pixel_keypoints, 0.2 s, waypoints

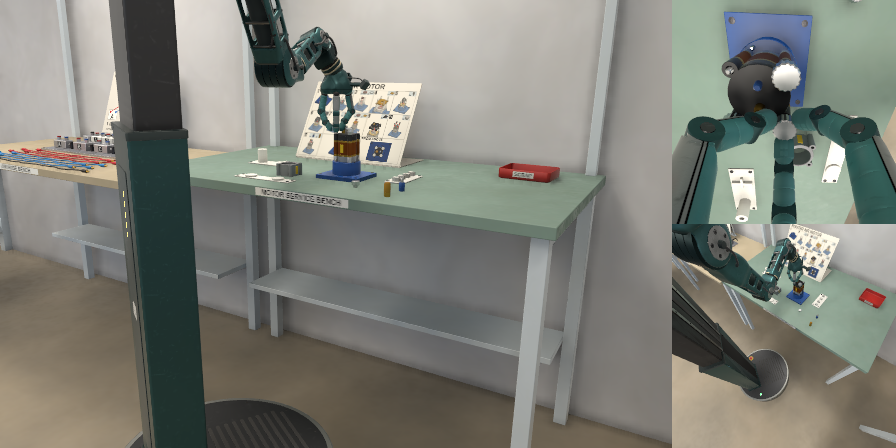R 0 -282 1655, -1 97 26, -86 12 -49, 16, tips 0 -16 151, 15 8 152, -14 8 151. Base. Camera 1166, 0 -96 -26

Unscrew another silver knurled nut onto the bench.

R499290499501353499497354500t500511495i485491492m513493493 B500500500
